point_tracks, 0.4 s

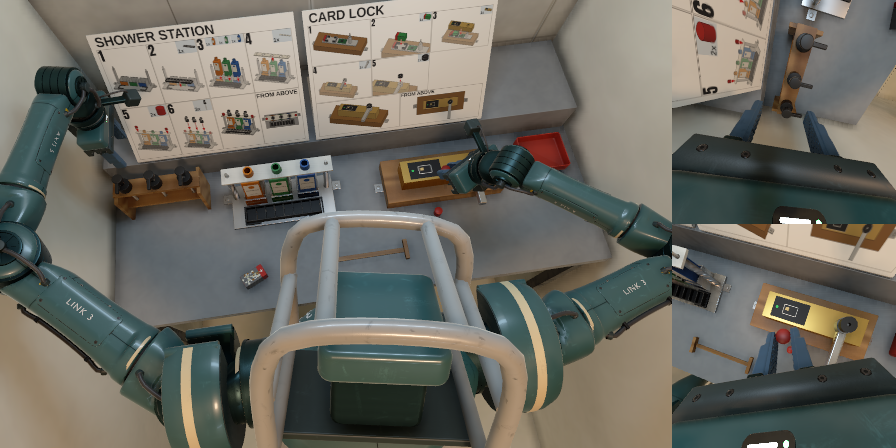R 246 -117 1008, -31 -8 95, 78 -58 21, 19. L -448 -156 947, 1 33 94, 15 93 -33, 58. Base. Camera 1089, 0 -35 -94
0: (480.2, 167.7, 0.895)
1: (440.3, 174.8, 1.004)
2: (453.3, 164.8, 1.013)
10: (88.6, 115.3, 0.834)
11: (118.3, 164.3, 0.934)
12: (118.6, 131.3, 0.960)
base: (0.000, 0.000, 0.000)

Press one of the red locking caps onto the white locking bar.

0: (422.6, 164.1, 0.898)
1: (394.5, 165.6, 1.011)
2: (405.8, 160.4, 1.015)
10: (88.5, 115.4, 0.834)
11: (118.2, 164.4, 0.935)
12: (118.5, 131.3, 0.960)
